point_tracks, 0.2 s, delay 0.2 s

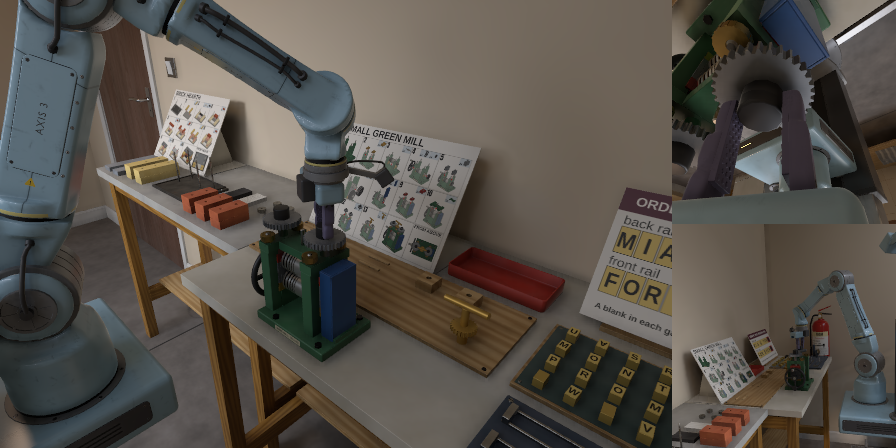R -15 9 694, 1 90 44, 34 41 -85, 29. Base. Camera 1369, -1 -91 -42
0: (324.5, 156.6, 0.642)
1: (321.2, 222.4, 0.715)
2: (331.0, 235.1, 0.673)
base: (0.000, 0.000, 0.000)

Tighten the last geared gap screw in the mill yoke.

0: (326.7, 157.0, 0.640)
1: (319.4, 221.1, 0.719)
2: (336.8, 237.2, 0.667)
